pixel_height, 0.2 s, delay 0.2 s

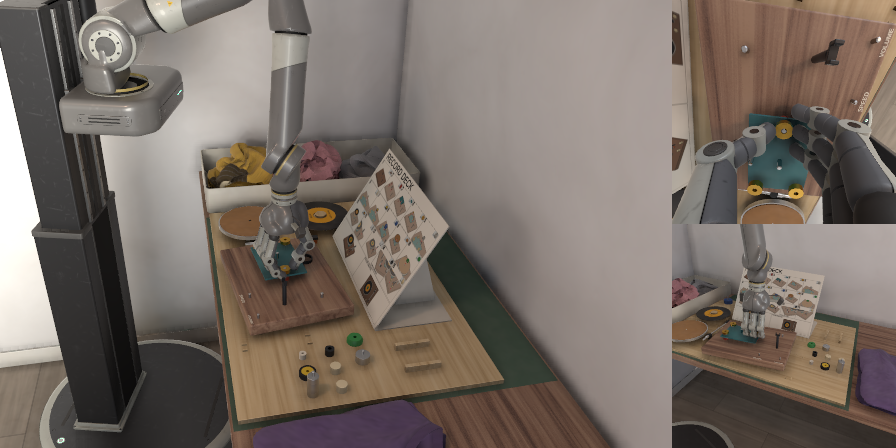R -95 862 1290, 0 100 0, -91 0 -41, 21, tips 0 -23 175, 30 18 178, 0 22 179, -30 19 178. Base. Camera 959, 2 50 87, 100 -3 0

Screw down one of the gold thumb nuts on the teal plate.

R284263096500559500483t500508498i500498499m500493498r500497499 B500500500
